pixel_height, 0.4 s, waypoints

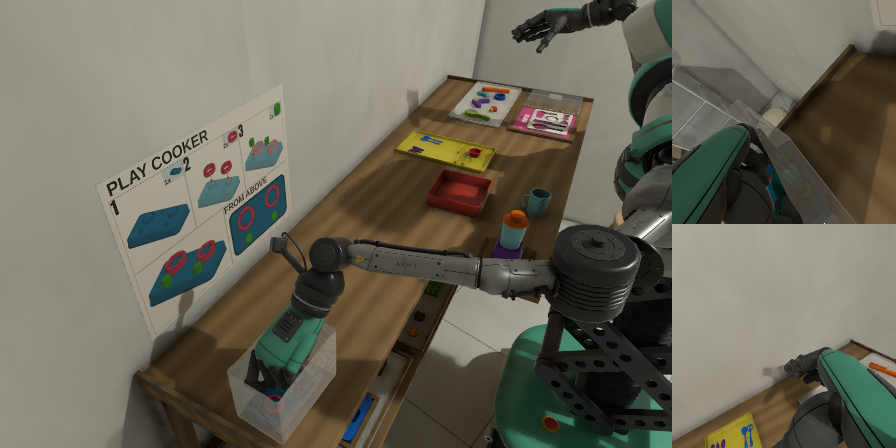R 508 344 1279, -76 64 -13, -24 -10 96, 96, tips 15 -12 123, 21 106 124, 4 106 125, -13 107 122, -28 104 102. L -87 619 435, 1 100 -1, 69 0 72, 19, tips 17 -23 107, 17 -70 108, 6 -45 64, -10 -43 57, -22 -41 52. Base. Camera 650, 0 60 80, 100 0 0

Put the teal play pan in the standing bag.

R527039306 L280378028500500500484t500496499i501505500m500500500r500500500l500500500 B500500500
